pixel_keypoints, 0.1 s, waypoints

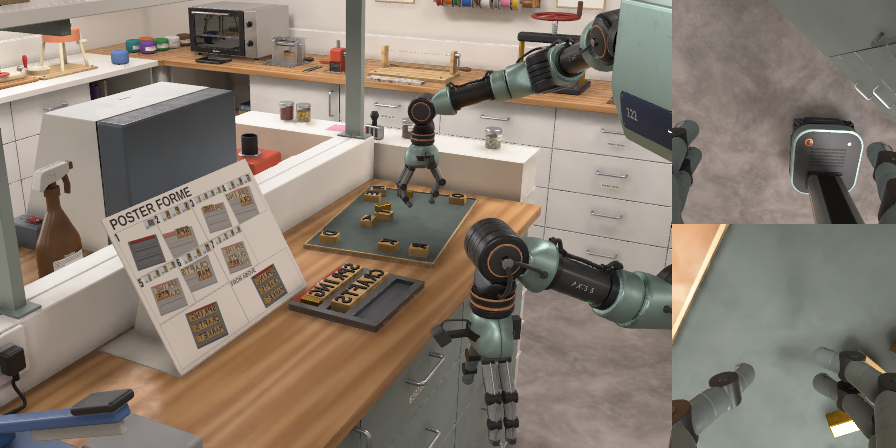R 215 -64 2105, 0 93 36, -97 9 -24, 45, tips 0 -32 146, 12 31 147, -12 31 147. L 210 253 1167, 0 93 36, -17 -35 92, 126, tips 0 75 145, 12 -74 147, -12 -74 147. Base. Camera 760, 0 -93 -36

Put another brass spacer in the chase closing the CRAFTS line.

R584394500593460499571463500t500501500i500500500m500500500 L652652500630725500665811499 B494450527
